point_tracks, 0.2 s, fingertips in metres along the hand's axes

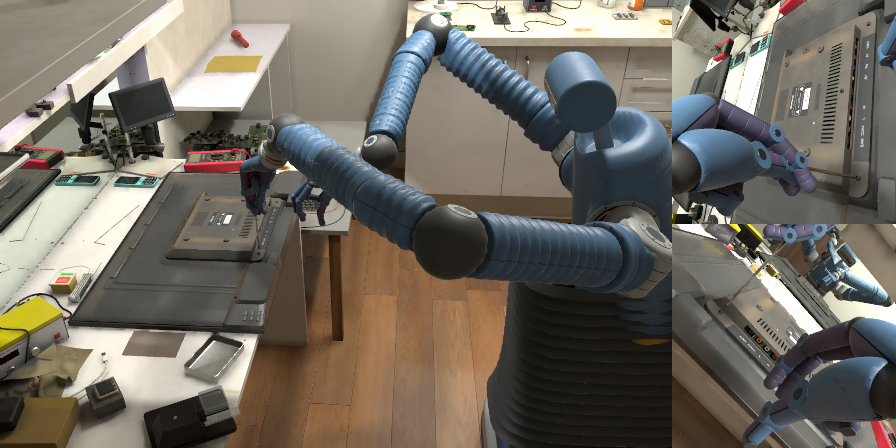R -57 -17 1696, -32 81 49, -95 -25 -19, 35, tips 15 17 144, 24 66 142, 7 66 142, -8 32 70. L -174 -33 1549, -11 90 42, 64 39 -67, 0, tips 16 -49 142, 23 -36 140, 5 -46 142, -9 -36 58. Camera 952, -3 -85 -52
0: (327.3, 175.7, 1.638)
1: (322.7, 219.2, 1.701)
2: (301.9, 213.6, 1.691)
3 thumb: (0.015, 0.017, 0.144)
4 index: (0.024, 0.066, 0.142)
5 middle: (0.007, 0.066, 0.142)
6 ring: (-0.008, 0.032, 0.070)
10: (262.3, 159.2, 1.498)
11: (261.4, 210.3, 1.542)
12: (256.5, 207.0, 1.555)
13 thumb: (0.016, -0.049, 0.142)
14 index: (0.023, -0.036, 0.140)
15 middle: (0.005, -0.046, 0.142)
16 ring: (-0.009, -0.036, 0.058)

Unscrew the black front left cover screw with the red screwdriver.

0: (327.0, 175.8, 1.638)
1: (322.5, 219.2, 1.702)
2: (301.7, 213.7, 1.691)
6 ring: (-0.008, 0.031, 0.070)
10: (258.9, 162.4, 1.490)
11: (256.1, 212.5, 1.539)
12: (254.1, 208.4, 1.555)
13 thumb: (0.018, -0.075, 0.134)
14 index: (0.018, -0.028, 0.135)
15 middle: (0.004, -0.026, 0.132)
